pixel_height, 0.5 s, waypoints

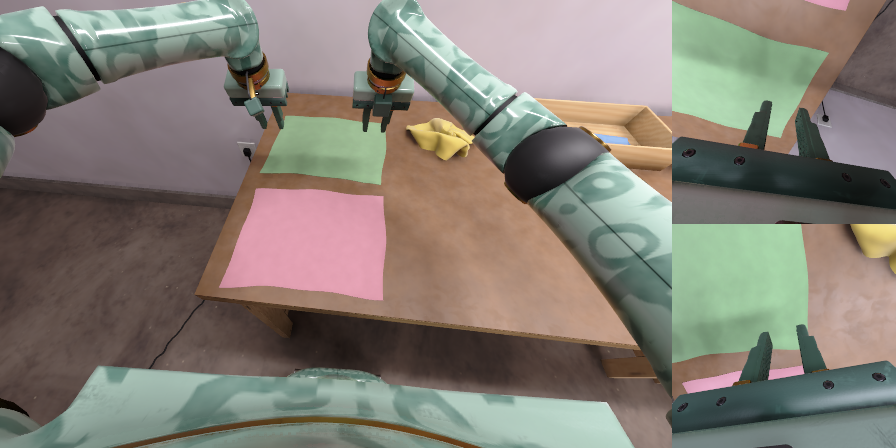R 89 348 494, 0 96 26, 100 1 -5, 31. L -150 350 507, 4 97 26, -100 3 6, 30. Base. Camera 481, 0 84 54, 100 0 0

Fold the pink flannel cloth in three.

R374124133 L271121131 B494545503
